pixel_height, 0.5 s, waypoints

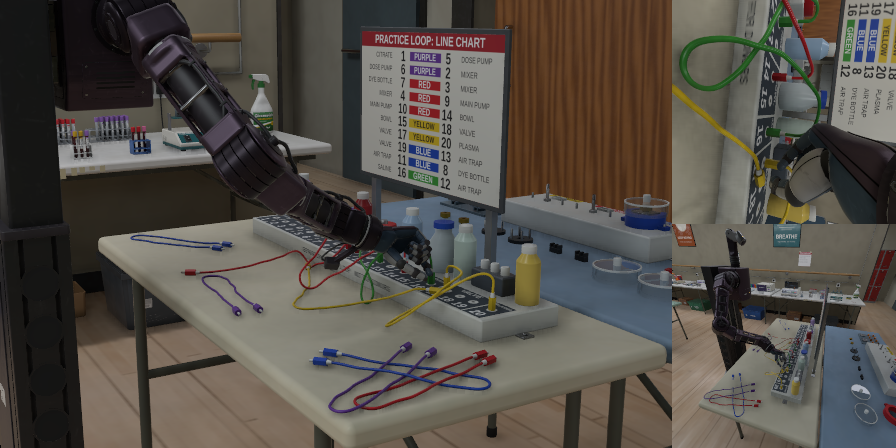R 159 450 1563, 70 62 -35, 53 -12 84, 2, tips 13 28 103, 14 49 103, 5 37 61, -8 34 55, -18 33 49. Base. Camera 526, 0 22 97, 100 0 0

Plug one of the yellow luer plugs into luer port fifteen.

R432288049500501501507t499495502i499505502m500500501r500501500l500500501 B500500500
